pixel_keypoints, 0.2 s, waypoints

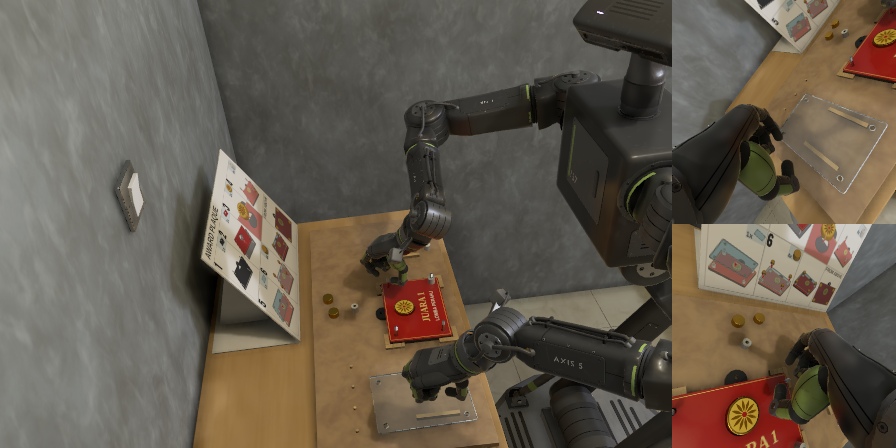R 108 124 1366, 9 79 60, -80 -30 52, 16, tips 17 25 107, 17 68 108, 7 44 74, -10 40 66, -22 39 60. L 172 291 1067, 12 79 60, 92 14 -36, 17, tips 17 -24 107, 17 -69 107, 6 -44 74, -10 -40 66, -22 -39 59. Base. Camera 992, -11 -80 -59

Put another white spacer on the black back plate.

R526533498536603495522590501t500500500i500501500m500500500r500500500l501500500 L597681500611755499587747501t500500500i500500500m500500500r500500500l500500500 B500500500
